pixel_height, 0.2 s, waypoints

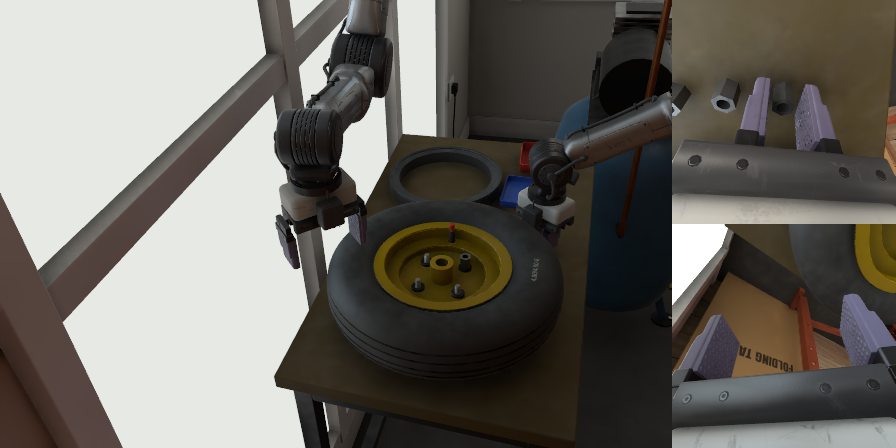R -72 572 742, 0 100 0, 90 0 43, 94. L 326 814 1013, 0 100 0, 59 0 -80, 26. Camera 837, -6 59 81, 100 10 0

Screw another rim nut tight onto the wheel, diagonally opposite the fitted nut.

R324242265500500500500 L541239022500500500474
